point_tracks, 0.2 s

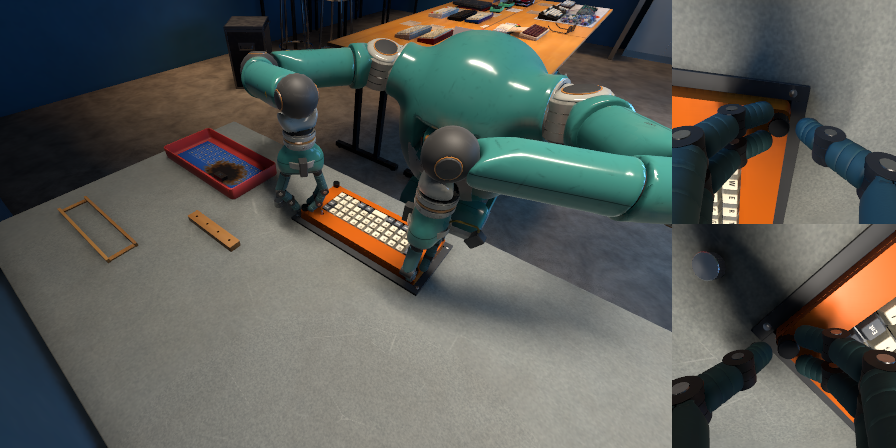R -71 -46 700, -2 72 69, 98 -13 17, 16, tips 0 -17 145, 12 16 147, -12 16 146. L 142 79 576, -2 72 70, -57 57 -60, 15, tips 0 17 145, 12 -15 146, -12 -16 147. Base. Camera 501, 1 -72 -69
0: (299.5, 154.6, 0.617)
1: (294.3, 203.1, 0.697)
2: (310.4, 201.1, 0.703)
3: (0.000, -0.017, 0.145)
4: (0.012, 0.016, 0.147)
5: (-0.012, 0.016, 0.146)
10: (428.8, 218.3, 0.492)
11: (409.8, 273.3, 0.565)
12: (418.1, 260.5, 0.586)
13: (0.000, 0.017, 0.145)
14: (0.012, -0.015, 0.146)
15: (-0.012, -0.016, 0.147)
base: (0.000, 0.000, 0.000)

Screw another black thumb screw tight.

0: (299.6, 155.1, 0.616)
1: (296.0, 205.8, 0.691)
2: (309.0, 199.0, 0.708)
4: (0.012, 0.015, 0.147)
5: (-0.012, 0.015, 0.146)
10: (429.5, 218.7, 0.491)
11: (415.5, 274.9, 0.563)
12: (414.2, 259.3, 0.588)
